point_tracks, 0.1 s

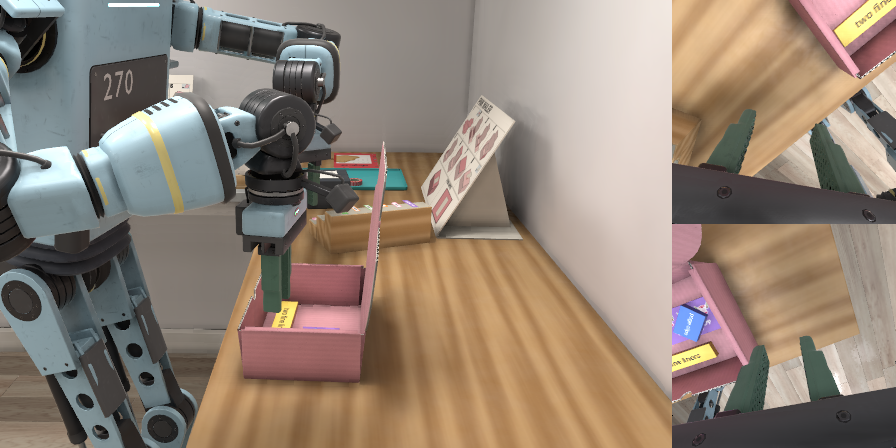R -71 85 808, -2 95 31, -19 30 -93, 30. L -69 -42 1191, -2 95 32, -85 15 -51, 52. Base. Camera 494, 1 -95 -31
0: (275.2, 198.0, 0.771)
1: (281.6, 285.8, 0.832)
2: (270.3, 302.5, 0.785)
10: (296.0, 132.5, 1.153)
11: (278.1, 202.3, 1.173)
12: (313.7, 196.7, 1.209)
base: (0.000, 0.000, 0.000)

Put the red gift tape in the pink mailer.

0: (275.2, 197.2, 0.772)
1: (281.6, 285.0, 0.832)
2: (270.3, 301.6, 0.785)
10: (296.0, 132.5, 1.154)
11: (278.1, 202.2, 1.174)
12: (313.7, 196.7, 1.211)
base: (-0.007, 0.029, 0.000)
